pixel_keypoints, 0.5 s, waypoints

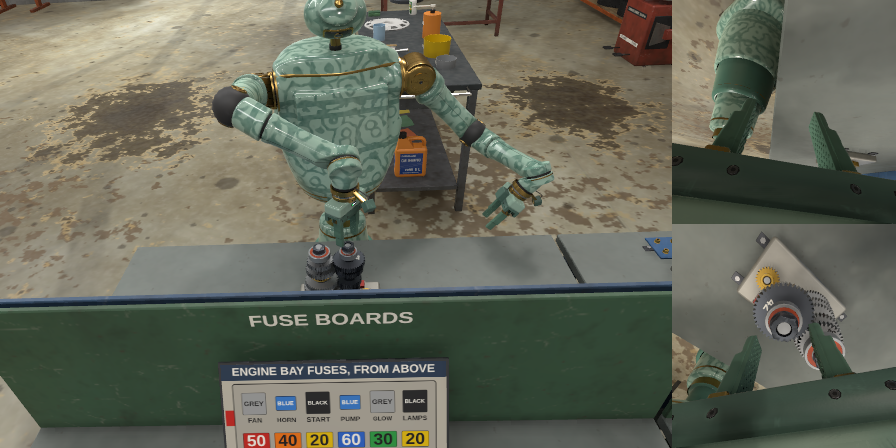R 29 29 1227, 5 80 59, -60 50 -63, 52. L 491 -15 1540, -54 64 54, -9 60 -80, 57. Base. Camera 1018, -5 -80 -60

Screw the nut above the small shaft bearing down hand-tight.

R509469511 L678454500 B500500500
